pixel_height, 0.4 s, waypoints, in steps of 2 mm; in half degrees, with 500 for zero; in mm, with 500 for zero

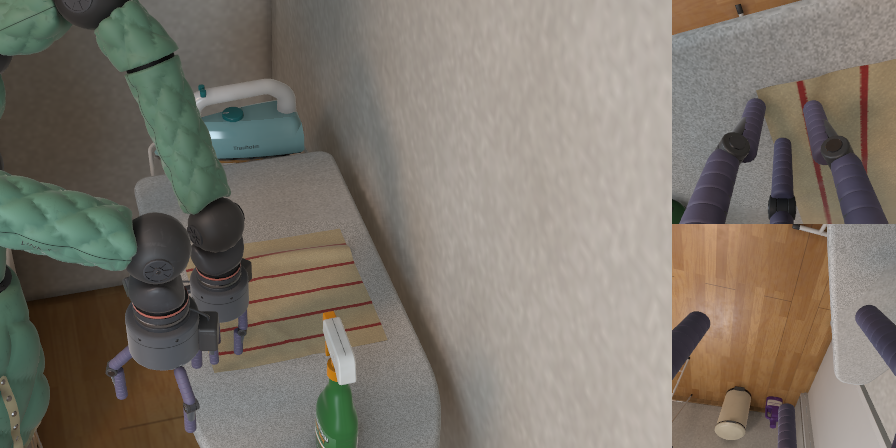R -171 1049 886, 0 100 0, 48 0 88, 102. L -134 1240 1147, 0 100 0, -51 0 86, 32. Camera 2155, 2 65 76, 100 -3 0

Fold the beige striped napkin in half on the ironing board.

R169396553500500500500 L223357446
